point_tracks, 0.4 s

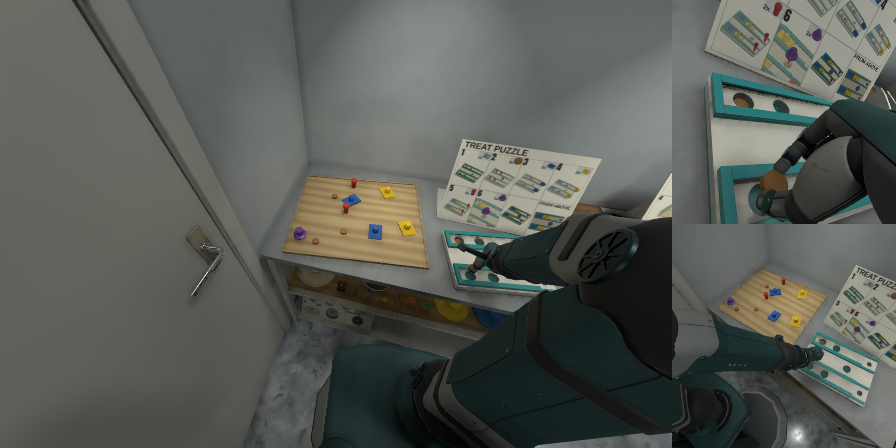R 418 127 676, -7 58 81, 73 -53 44, 11, tips 15 28 124, 15 63 125, 7 45 62. Base. Camera 678, 0 -65 -76
0: (500.0, 244.9, 0.579)
1: (471.1, 268.1, 0.669)
2: (475.8, 261.9, 0.683)
3: (0.015, 0.028, 0.124)
4: (0.015, 0.063, 0.125)
5: (0.007, 0.045, 0.062)
base: (0.000, 0.000, 0.000)

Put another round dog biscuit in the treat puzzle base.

0: (503.2, 247.9, 0.581)
1: (475.2, 269.8, 0.673)
2: (478.2, 265.8, 0.682)
3: (0.016, 0.038, 0.122)
4: (0.016, 0.055, 0.123)
